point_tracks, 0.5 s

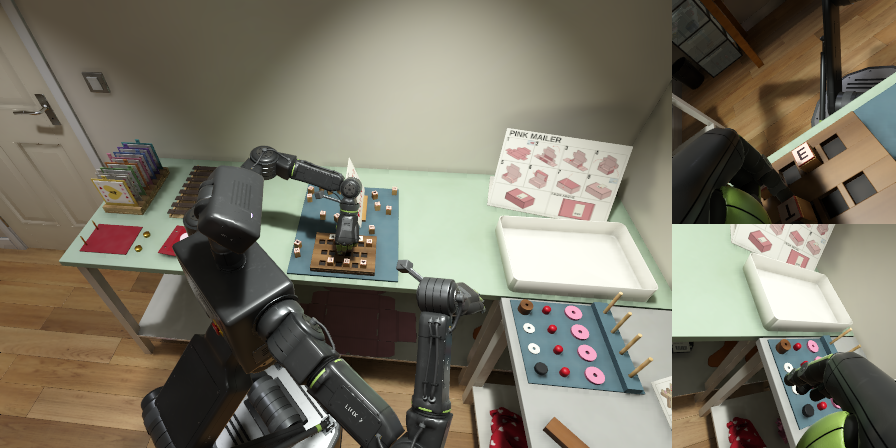R 262 211 925, 2 70 72, 78 -46 42, 96, tips 15 -12 123, 21 106 124, 4 106 125, -13 107 122, -28 104 102. L 17 85 1374, -3 62 78, 10 -78 62, 7, tips 15 -30 124, 16 -60 125, 7 -45 62, -10 -43 56, -22 -42 51. Base. Camera 1107, -2 -70 -72
0: (459.4, 283.8, 0.838)
1: (431.7, 328.7, 0.900)
2: (465.0, 300.8, 0.949)
3: (0.015, -0.012, 0.123)
4: (0.021, 0.106, 0.124)
5: (0.004, 0.106, 0.125)
6: (-0.013, 0.107, 0.122)
7: (-0.028, 0.104, 0.102)
10: (341.6, 226.3, 1.280)
11: (340.4, 244.5, 1.382)
12: (339.6, 251.0, 1.365)
13: (0.015, -0.030, 0.124)
14: (0.016, -0.060, 0.125)
15: (0.007, -0.045, 0.062)
16: (-0.010, -0.043, 0.056)
17: (-0.022, -0.042, 0.051)
base: (0.000, 0.000, 0.000)

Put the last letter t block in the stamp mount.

0: (459.3, 283.7, 0.839)
1: (431.6, 328.6, 0.900)
2: (464.9, 300.6, 0.949)
10: (338.2, 224.9, 1.296)
11: (339.5, 246.4, 1.390)
12: (338.9, 250.9, 1.376)
13: (0.016, -0.044, 0.120)
14: (0.018, -0.046, 0.120)
15: (0.007, -0.045, 0.063)
